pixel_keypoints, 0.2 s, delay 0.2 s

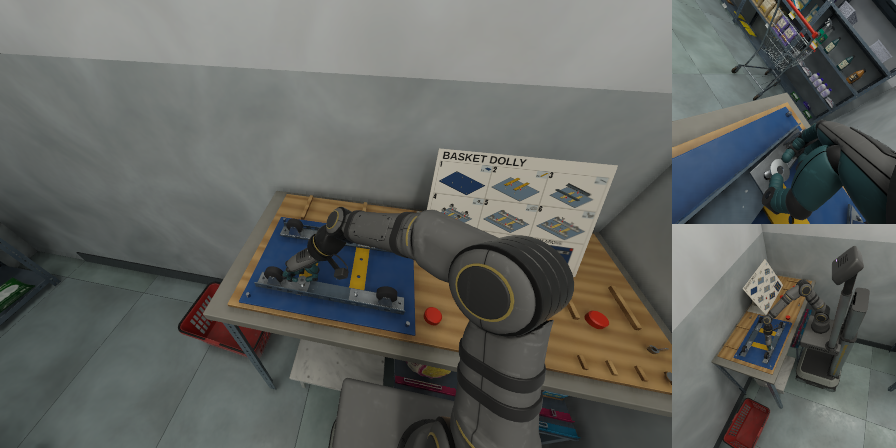R -87 145 652, 0 70 72, -100 2 -2, 10, tips 15 23 91, 15 54 92, 5 37 53. Base. Head 11 45. Camera 1494, 0 -71 -71

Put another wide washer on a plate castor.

R459534521469584501461584502t500506497i501494498m500500500 B500500500
